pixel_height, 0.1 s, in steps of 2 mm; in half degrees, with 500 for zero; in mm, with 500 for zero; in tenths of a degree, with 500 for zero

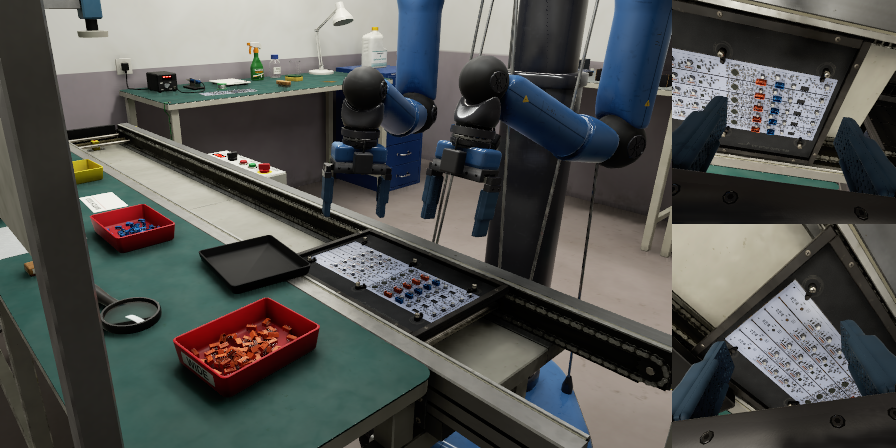R 34 353 970, -8 99 -7, 98 9 18, 94. L 192 323 835, -16 98 -13, 65 0 -76, 94. Base. Camera 1215, 0 37 93, 100 0 0

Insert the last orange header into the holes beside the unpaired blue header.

done
